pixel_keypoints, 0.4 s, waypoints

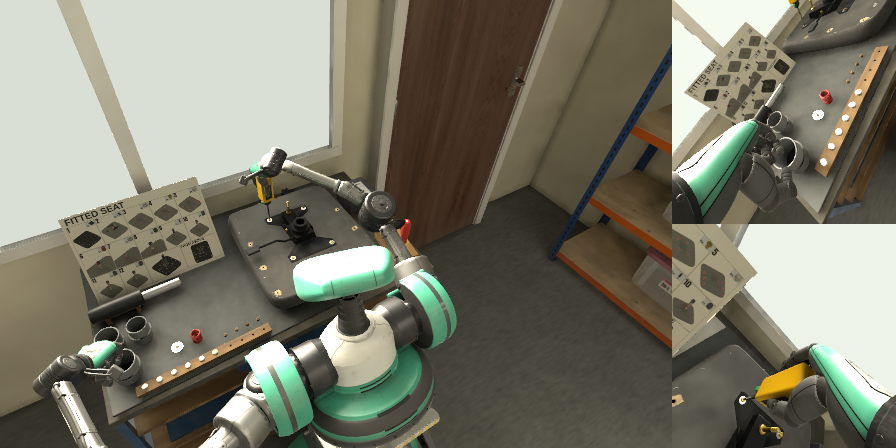R -245 -120 1400, 4 60 80, -62 -61 49, 36, tips 19 21 124, 22 72 125, 4 72 125, -13 70 120, -28 86 110. L -553 370 1041, -3 71 71, 3 71 -71, 10, tips 17 -29 106, 18 -65 107, 6 -43 74, -10 -40 66, -21 -39 59. Base. Camera 1914, 2 -71 -71

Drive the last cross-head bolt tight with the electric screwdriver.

R420408497431450502423441494t507540484i498475492m500487496r501497500l500500500 L263682499278728497283707502t501501500i501501501m500500499r500500499l499500500 B500500500
